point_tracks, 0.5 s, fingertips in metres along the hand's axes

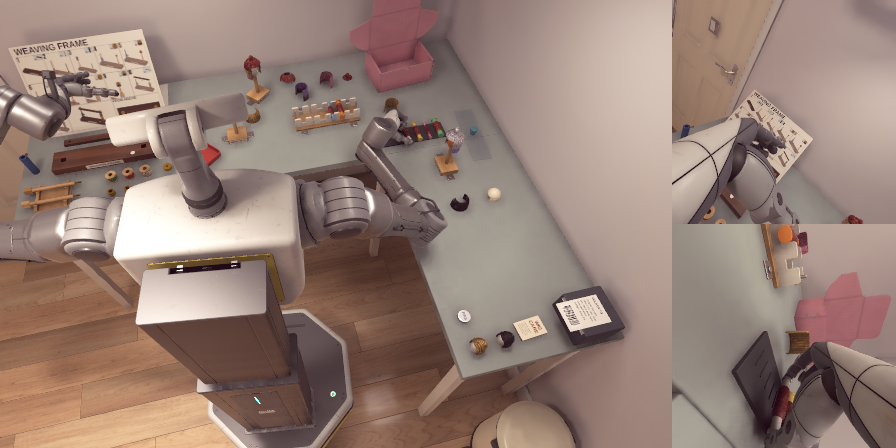R 244 -320 1541, 71 22 67, -18 -86 48, 47, tips 12 8 134, 17 95 136, 7 47 75, -11 43 66. L -607 -357 1123, 56 -37 74, 82 39 -42, 104, tips 9 10 133, 25 -112 135, 6 -113 135, -11 -113 131. Base. Camera 1954, -1 -53 -85
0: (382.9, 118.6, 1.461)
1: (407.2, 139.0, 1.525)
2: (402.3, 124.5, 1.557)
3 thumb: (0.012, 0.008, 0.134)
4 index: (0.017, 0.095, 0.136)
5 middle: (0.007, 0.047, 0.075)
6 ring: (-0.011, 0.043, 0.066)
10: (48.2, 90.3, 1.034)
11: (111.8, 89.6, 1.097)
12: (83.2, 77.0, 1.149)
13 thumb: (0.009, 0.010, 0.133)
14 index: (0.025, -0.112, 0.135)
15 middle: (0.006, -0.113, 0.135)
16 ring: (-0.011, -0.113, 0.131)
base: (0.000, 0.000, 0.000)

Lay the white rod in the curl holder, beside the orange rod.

0: (380.7, 106.6, 1.425)
1: (405.4, 126.2, 1.492)
2: (401.4, 115.0, 1.517)
3 thumb: (0.014, 0.042, 0.129)
4 index: (0.019, 0.061, 0.131)
5 middle: (0.007, 0.047, 0.069)
6 ring: (-0.011, 0.045, 0.061)
10: (48.4, 90.3, 1.035)
11: (112.0, 89.6, 1.097)
12: (83.4, 77.0, 1.149)
